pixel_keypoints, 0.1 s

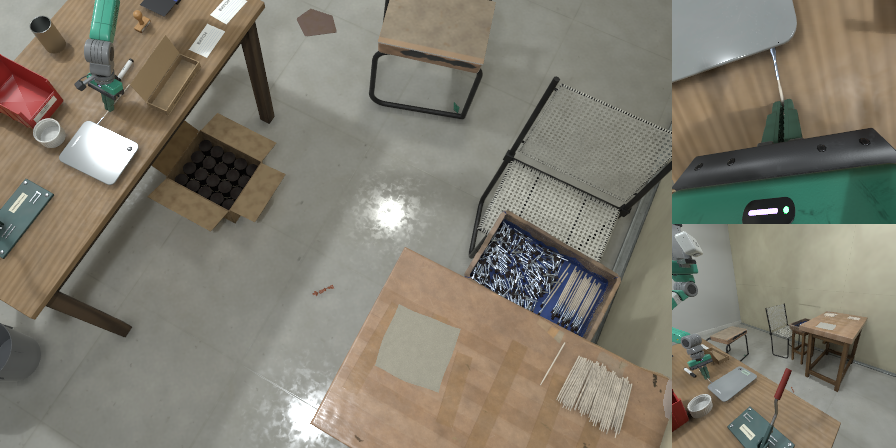R -777 -401 1901, -18 60 78, -86 -48 16, 4. Base. Camera 1867, 0 -34 -94

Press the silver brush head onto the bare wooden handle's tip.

R269283500276326501272323500
